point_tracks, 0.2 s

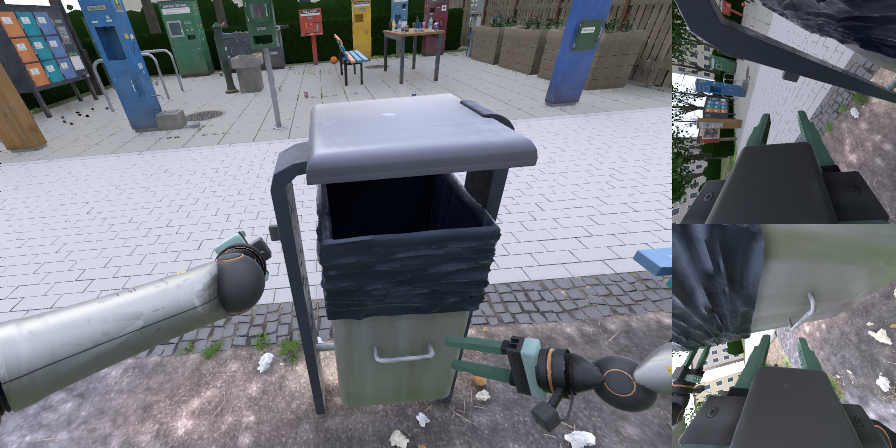R 220 238 580, -71 11 70, 33 92 19, 40. L -163 43 588, -20 -11 97, 52 83 20, 40. Camera 1124, -7 -83 -55
0: (528.8, 365.6, 0.497)
1: (450.3, 338.6, 0.574)
2: (458.8, 366.2, 0.586)
10: (242.0, 261.0, 0.471)
11: (256.6, 259.2, 0.594)
12: (238.0, 233.0, 0.581)

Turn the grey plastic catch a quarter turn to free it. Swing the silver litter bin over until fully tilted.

0: (506.9, 392.9, 0.517)
1: (440.0, 350.5, 0.604)
2: (444.0, 377.1, 0.617)
10: (253.9, 272.1, 0.512)
11: (264.1, 258.5, 0.635)
12: (250.2, 233.1, 0.614)
